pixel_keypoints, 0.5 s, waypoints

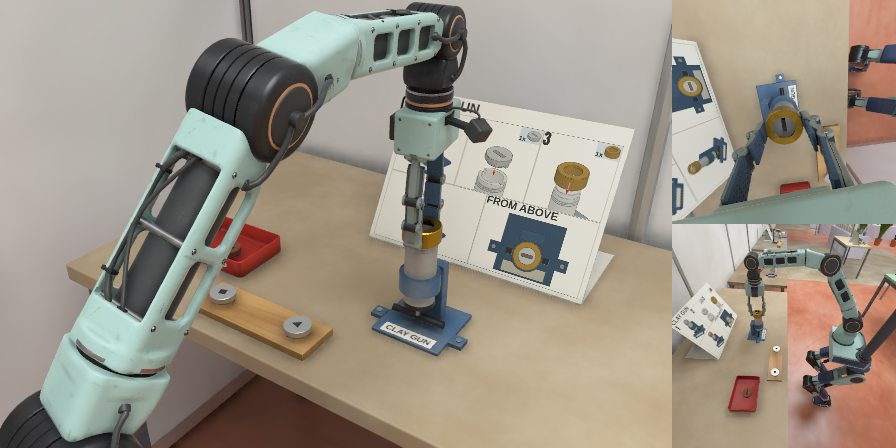R 127 0 998, 1 88 48, -49 42 -77, 58. Base. Camera 672, -2 -88 -48

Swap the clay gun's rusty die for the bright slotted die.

R589385501608499471562499531 B500500500
